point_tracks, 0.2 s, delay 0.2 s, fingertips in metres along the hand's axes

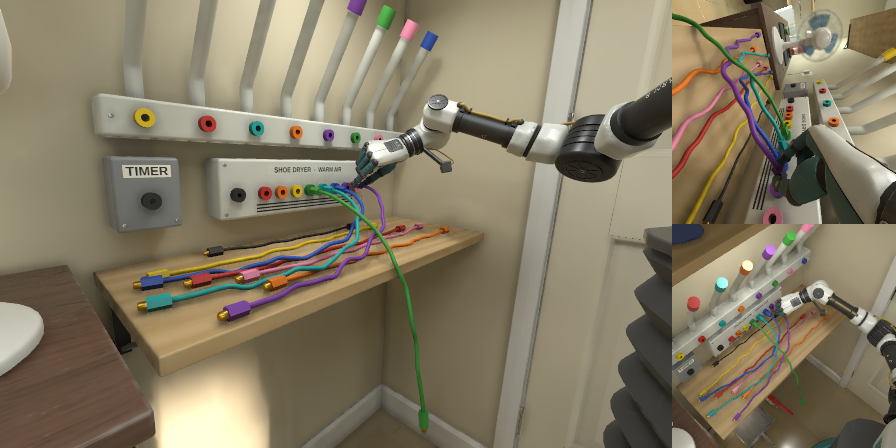R 61 -104 813, -60 60 53, -69 -5 -72, 5, tips 15 32 124, 19 59 126, 7 45 62, -10 43 56, -22 42 51. Base. Camera 979, 3 -98 -20
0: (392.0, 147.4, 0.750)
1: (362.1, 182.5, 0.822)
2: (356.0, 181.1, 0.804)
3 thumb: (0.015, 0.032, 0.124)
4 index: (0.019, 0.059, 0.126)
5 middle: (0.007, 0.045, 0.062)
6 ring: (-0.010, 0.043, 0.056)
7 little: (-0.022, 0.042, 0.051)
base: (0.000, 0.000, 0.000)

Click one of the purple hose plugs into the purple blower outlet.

0: (385.0, 151.7, 0.769)
1: (356.6, 186.2, 0.839)
2: (351.5, 185.2, 0.825)
3 thumb: (0.017, 0.050, 0.118)
4 index: (0.019, 0.039, 0.118)
6 ring: (-0.010, 0.044, 0.055)
